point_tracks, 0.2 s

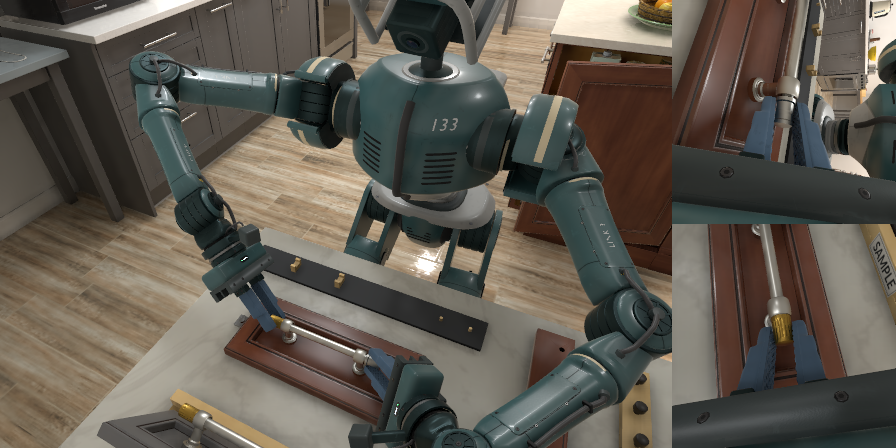R -104 155 713, 55 83 5, -44 34 -83, 17. L 59 207 646, -36 -24 90, 23 -96 -17, 17. Base. Camera 627, -2 -76 -65
0: (229.8, 256.9, 0.707)
1: (277.7, 311.9, 0.728)
2: (264.9, 323.9, 0.697)
10: (417.8, 414.6, 0.538)
11: (377.9, 351.5, 0.643)
12: (371.7, 374.2, 0.649)
base: (0.000, 0.000, 0.000)

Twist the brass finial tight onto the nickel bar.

0: (225.9, 260.8, 0.697)
1: (276.6, 313.1, 0.723)
2: (266.7, 324.2, 0.701)
10: (421.1, 406.2, 0.537)
11: (378.4, 353.4, 0.646)
12: (372.9, 371.9, 0.647)
